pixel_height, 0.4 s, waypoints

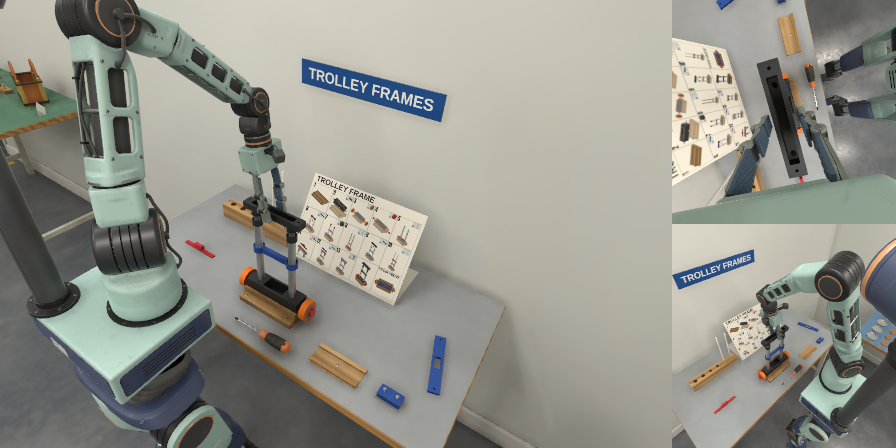R -127 624 890, 17 98 -12, -55 0 -83, 46. Base. Camera 974, 3 60 80, 100 -6 0

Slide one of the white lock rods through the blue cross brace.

R272188391501500502486 B500500500
